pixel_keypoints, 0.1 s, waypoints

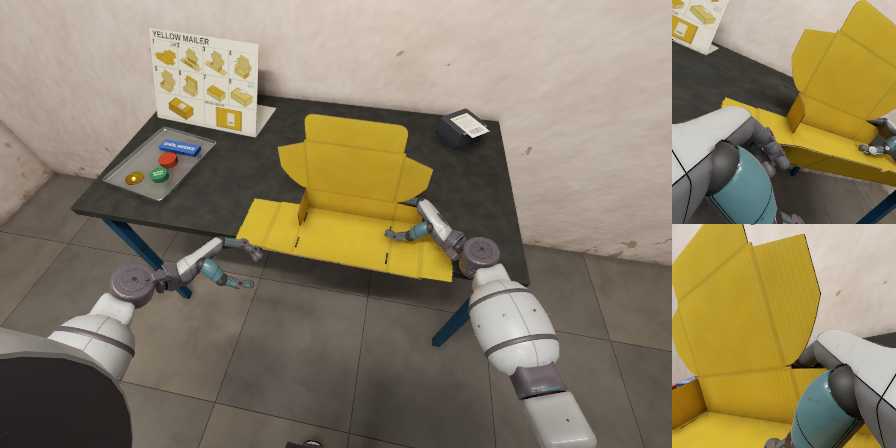R 156 -13 877, -83 9 55, 3 -98 20, 58, tips 21 19 152, 30 98 154, 5 98 154. L -216 114 782, 84 38 37, -11 81 -58, 59, tips 21 -18 153, 30 -98 155, 6 -98 154. Base. Head 11 54. Camera 1519, 0 -58 -81

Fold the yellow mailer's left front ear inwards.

R594488508553518508552472509t482486498i500497500m500500500 L375538504418584499426539505t500500500i500500500m501500500 B500500500
